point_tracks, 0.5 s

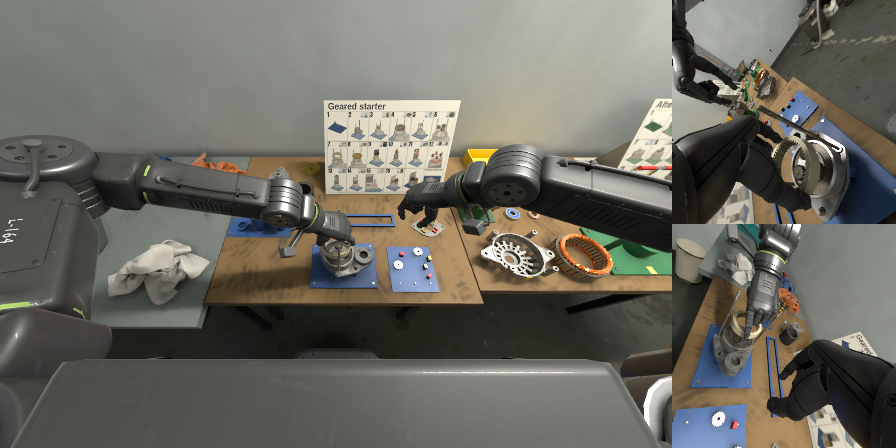R 168 -9 497, 0 56 83, -82 -47 32, 15, tips 12 20 105, 12 59 106, 6 36 62, -8 34 55, -18 33 50. L 1 47 551, 0 41 91, -100 0 0, 47, tips 13 1 105, 13 -79 106, 6 -38 52, -9 -35 47, -18 -35 43. Base. Head 0 56. Camera 625, 0 -56 -83
0: (429.5, 180.5, 0.397)
1: (418.2, 222.9, 0.491)
2: (403.5, 215.5, 0.503)
3: (0.012, 0.020, 0.105)
4: (0.012, 0.059, 0.106)
5: (0.006, 0.036, 0.062)
6: (-0.008, 0.034, 0.055)
7: (-0.018, 0.033, 0.050)
10: (335.8, 222.0, 0.442)
11: (321.9, 242.1, 0.551)
12: (349.1, 242.2, 0.551)
13: (0.013, 0.001, 0.105)
14: (0.013, -0.079, 0.106)
15: (0.006, -0.038, 0.052)
16: (-0.009, -0.035, 0.047)
17: (-0.018, -0.035, 0.043)
base: (0.000, 0.000, 0.000)
head: (0.000, 0.978)

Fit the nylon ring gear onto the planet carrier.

0: (429.2, 180.5, 0.397)
1: (418.0, 222.9, 0.491)
2: (403.3, 215.5, 0.502)
7: (-0.017, 0.033, 0.050)
10: (339.0, 227.3, 0.457)
11: (328.3, 245.7, 0.567)
12: (348.6, 245.6, 0.567)
13: (0.013, -0.013, 0.106)
14: (0.013, -0.066, 0.107)
15: (0.005, -0.038, 0.052)
16: (-0.009, -0.036, 0.047)
17: (-0.018, -0.035, 0.042)
head: (0.001, 0.976)
